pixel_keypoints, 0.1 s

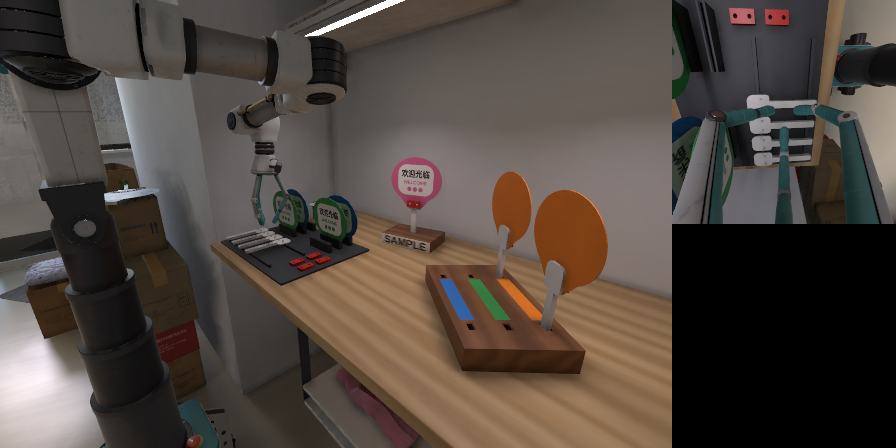R -218 -12 975, -3 97 26, -99 2 -17, 33, tips 0 -23 199, 20 12 199, -20 12 200. Base. Camera 1209, -4 -95 -31

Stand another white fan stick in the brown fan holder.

R429438500441495501421495499t500500500i500500500m500500500
